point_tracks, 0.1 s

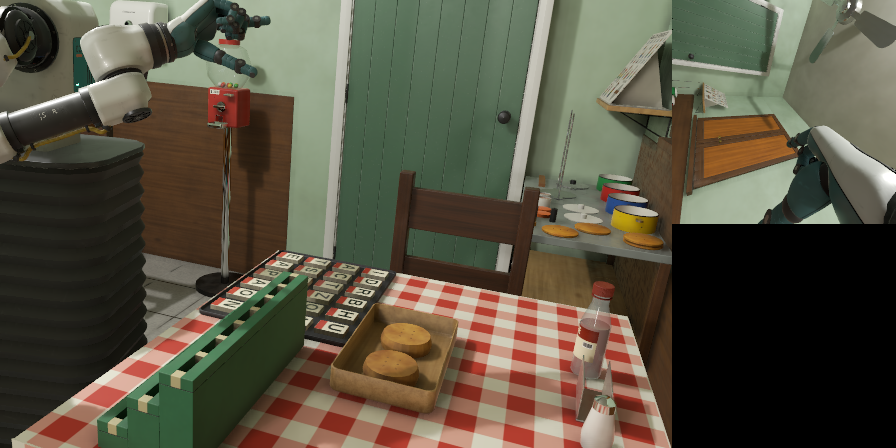R -126 -287 939, 97 20 12, 12 -85 51, 72, tips 15 -12 123, 16 105 124, 6 44 74, -10 40 66, -22 39 60. Base. Camera 498, 7 -95 -29
0: (181.0, 25.2, 0.925)
1: (250.6, 64.1, 0.916)
2: (261.3, 23.9, 0.962)
3: (0.015, -0.012, 0.123)
4: (0.016, 0.105, 0.124)
5: (0.006, 0.044, 0.074)
6: (-0.010, 0.040, 0.066)
7: (-0.022, 0.039, 0.060)
base: (0.000, 0.000, 0.000)

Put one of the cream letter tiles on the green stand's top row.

0: (184.4, 37.2, 0.946)
1: (252.6, 76.1, 0.939)
2: (261.2, 43.2, 0.997)
4: (0.016, 0.106, 0.124)
5: (0.006, 0.043, 0.075)
